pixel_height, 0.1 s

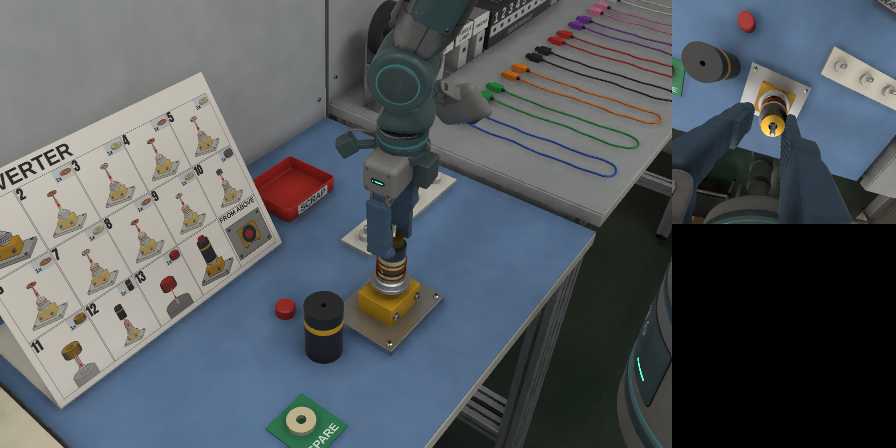R 89 599 717, 4 100 6, 54 -7 84, 38. Base. Camera 748, 0 64 77, 100 -1 0

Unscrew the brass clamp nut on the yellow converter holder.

R397228149500500500507 B500500500
